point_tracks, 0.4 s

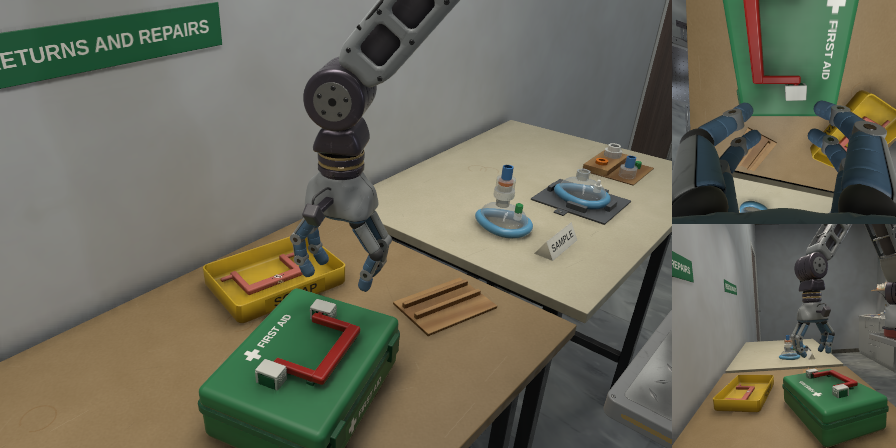R 8 62 831, 1 87 49, -91 -20 37, 67, tips 18 -42 146, 18 41 147, -18 37 147, -18 -37 147. Camera 627, 0 -87 -49
0: (340.2, 190.0, 0.773)
1: (369.2, 273.9, 0.815)
2: (312.7, 259.9, 0.847)
3: (0.018, -0.042, 0.146)
4: (0.018, 0.041, 0.147)
5: (-0.018, 0.037, 0.147)
6: (-0.018, -0.037, 0.147)

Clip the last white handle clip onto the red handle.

0: (369.8, 149.8, 0.734)
1: (408.2, 242.0, 0.772)
2: (330.1, 225.0, 0.814)
3: (0.018, -0.054, 0.146)
4: (0.018, 0.055, 0.147)
5: (-0.018, 0.053, 0.146)
6: (-0.018, -0.053, 0.147)
